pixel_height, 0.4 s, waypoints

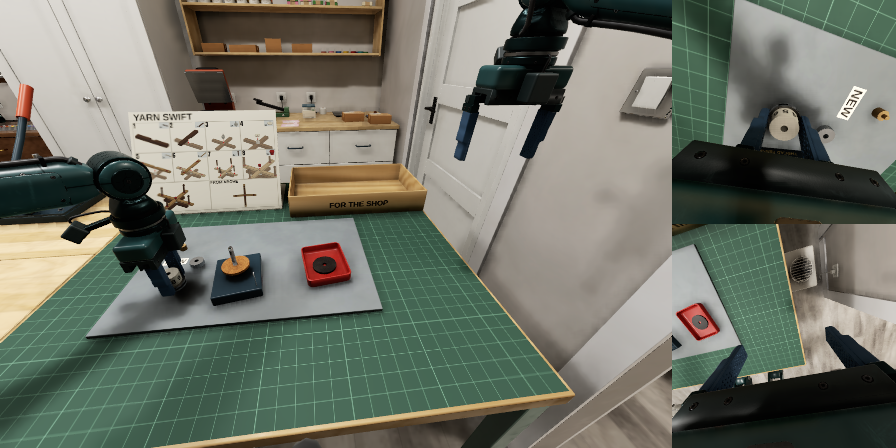R 268 121 412, 0 100 1, 100 0 10, 110. L -310 341 333, 0 100 0, -17 0 98, 41. Base. Camera 380, 0 54 84, 100 0 0

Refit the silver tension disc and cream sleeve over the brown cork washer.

R495150259 L165249109500500500491 B500500500
